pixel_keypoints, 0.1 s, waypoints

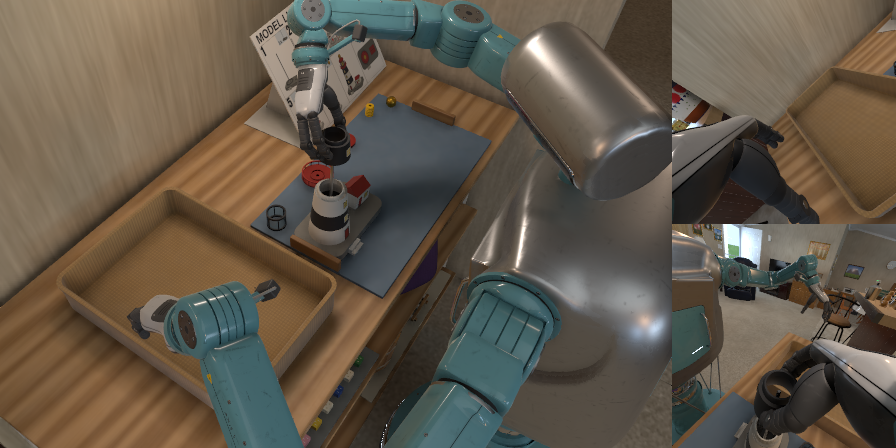R -6 -147 1037, 39 74 56, -44 68 -59, 53, tips 15 11 124, 22 79 126, 4 79 125. L -213 169 797, -4 64 77, 84 43 -32, 96, tips 15 12 123, 21 -106 124, 4 -106 125. Base. Camera 975, 4 -64 -77

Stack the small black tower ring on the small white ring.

R469307523503379515487407525t501517498i500489499m500494499 L330611499 B500500500
